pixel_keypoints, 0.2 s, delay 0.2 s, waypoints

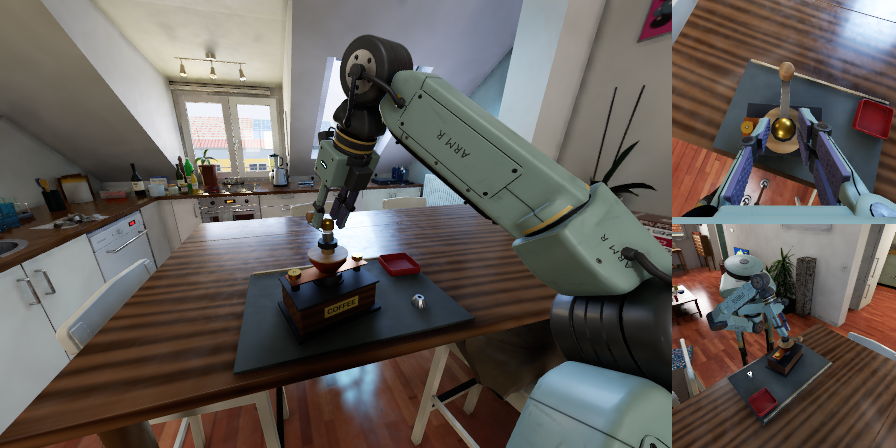R -15 -14 439, -26 70 67, 83 -18 52, 35. Base. Head 13 19. Camera 353, 0 -95 -32

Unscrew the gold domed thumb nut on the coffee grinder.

R488409475476488533504488468 B500500500
